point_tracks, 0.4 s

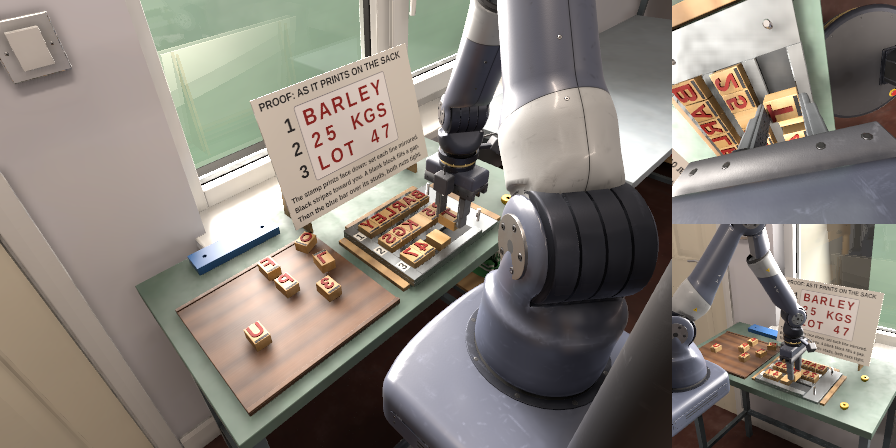R 230 -17 870, 8 77 63, 64 45 -63, 39. Base. Camera 621, -8 -78 -63
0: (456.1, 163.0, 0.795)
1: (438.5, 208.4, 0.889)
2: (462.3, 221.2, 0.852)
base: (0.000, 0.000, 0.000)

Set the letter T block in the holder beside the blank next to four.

0: (454.8, 163.1, 0.796)
1: (439.4, 209.4, 0.887)
2: (459.0, 220.1, 0.856)
